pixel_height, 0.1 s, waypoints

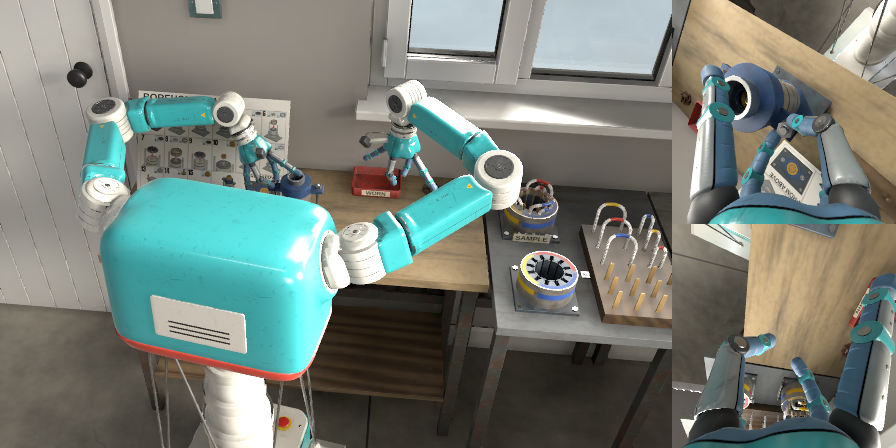R 167 1009 1373, 0 100 1, 61 -1 80, 28, tips 0 -21 124, 96 0 109, 0 21 123, -96 0 108. L -142 1069 1427, 47 86 -18, -33 -1 -94, 14, tips 0 13 123, 81 0 120, 0 -14 123, -81 0 119. Camera 1247, 1 65 76, 100 -2 0

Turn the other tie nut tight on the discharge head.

R398175237501499501499i500500500m500499500r500500500 L273181176500545500487t500470476i504500497m500540463r505500502
